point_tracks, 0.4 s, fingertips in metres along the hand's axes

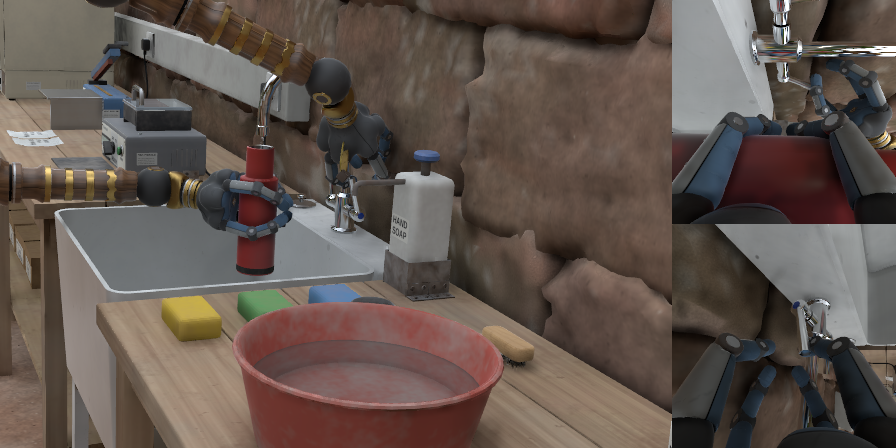R 61 -108 1941, 26 51 82, -62 -56 55, 41, tips 0 -30 179, 33 8 179, 0 31 179, -31 0 179. L -100 -26 1924, 96 18 -22, 27 -83 48, 17, tips 0 18 171, 19 1 171, -1 -18 172, -17 0 171. Camera 1387, 7 -97 -25
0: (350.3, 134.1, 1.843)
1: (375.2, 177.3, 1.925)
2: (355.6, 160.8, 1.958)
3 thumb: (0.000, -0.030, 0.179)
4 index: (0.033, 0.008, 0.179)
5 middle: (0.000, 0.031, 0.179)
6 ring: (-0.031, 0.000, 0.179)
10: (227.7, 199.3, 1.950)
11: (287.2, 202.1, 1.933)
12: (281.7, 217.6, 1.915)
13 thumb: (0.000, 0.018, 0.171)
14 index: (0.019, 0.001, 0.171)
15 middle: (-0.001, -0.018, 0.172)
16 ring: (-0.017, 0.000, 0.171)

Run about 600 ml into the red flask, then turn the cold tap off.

0: (352.7, 134.3, 1.839)
1: (378.1, 177.5, 1.921)
2: (358.2, 161.1, 1.954)
4 index: (0.020, -0.002, 0.175)
6 ring: (-0.030, -0.001, 0.179)
10: (228.0, 198.3, 1.950)
11: (286.3, 205.1, 1.929)
12: (283.0, 214.1, 1.919)
13 thumb: (-0.002, 0.006, 0.164)
14 index: (0.005, -0.011, 0.165)
15 middle: (0.016, -0.004, 0.163)
16 ring: (-0.006, 0.013, 0.165)
